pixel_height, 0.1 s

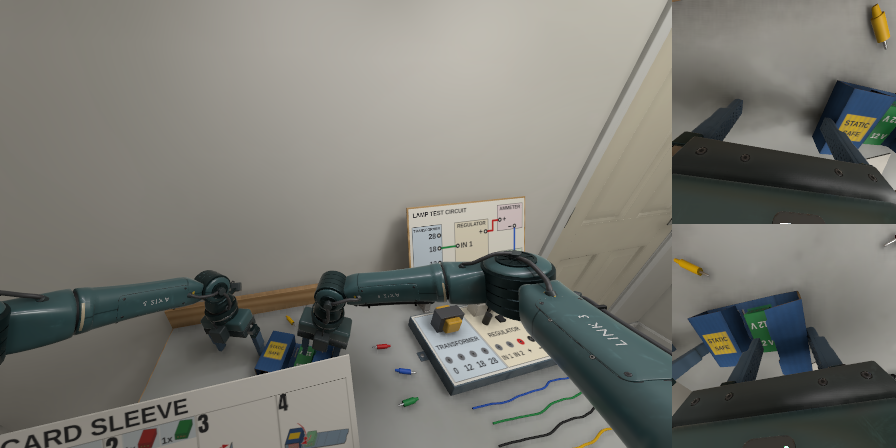R -39 529 335, -15 99 2, 97 15 -19, 61. L -250 561 370, 13 99 -3, 97 -13 -19, 109. Base. Camera 592, 0 47 88, 100 0 0

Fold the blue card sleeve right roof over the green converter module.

R312349071500500497499 L240347030500500500501 B500500500
